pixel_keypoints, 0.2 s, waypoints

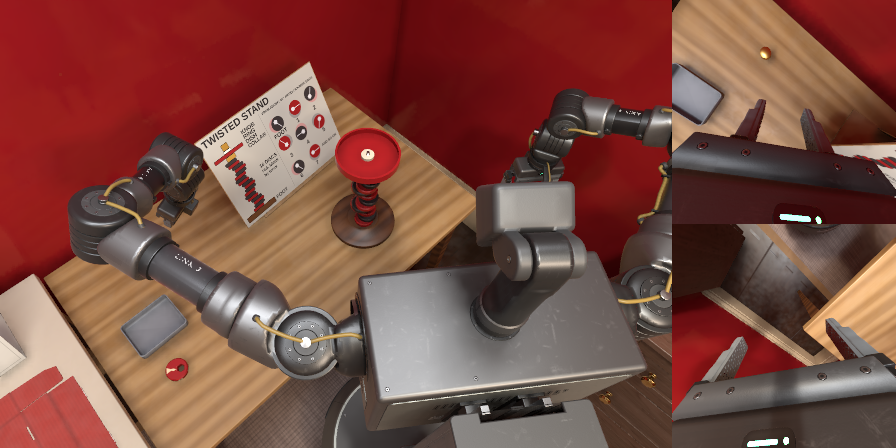R 494 -87 1240, 1 51 86, -99 10 -5, 110. L -407 -26 1193, -37 34 86, 37 -80 47, 50. Base. Camera 1210, -1 -51 -86

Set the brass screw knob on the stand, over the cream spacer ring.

R702407500 L326466526330478522316511522 B500500500
